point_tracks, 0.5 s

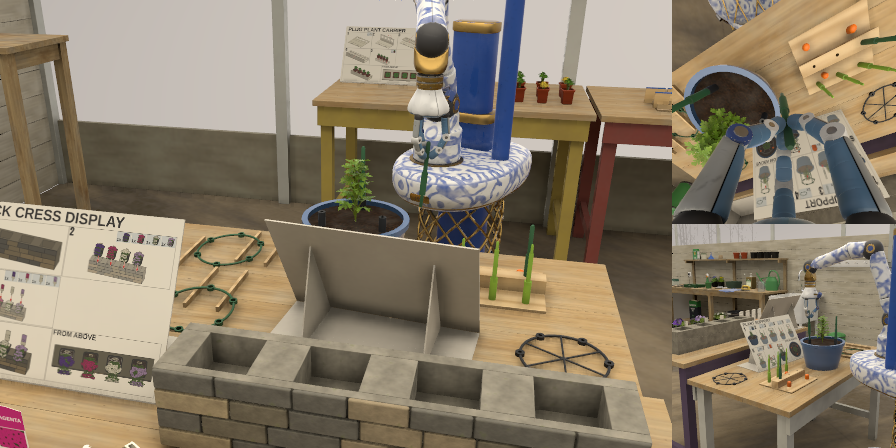R 207 -165 1542, 0 92 39, 35 36 -86, 4, tips 0 -6 146, 11 7 147, -9 5 146. Base. Camera 769, 0 -92 -39
0: (427.8, 99.5, 1.495)
1: (422.7, 149.9, 1.552)
2: (427.5, 152.8, 1.531)
3: (0.000, -0.006, 0.146)
4: (0.011, 0.007, 0.147)
5: (-0.009, 0.005, 0.146)
base: (0.000, 0.000, 0.000)

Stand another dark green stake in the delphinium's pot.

0: (427.9, 99.5, 1.495)
1: (423.2, 150.2, 1.550)
2: (427.2, 152.6, 1.533)
3: (0.000, 0.002, 0.142)
4: (-0.002, -0.002, 0.139)
5: (0.002, 0.001, 0.140)
base: (0.038, -0.016, 0.000)
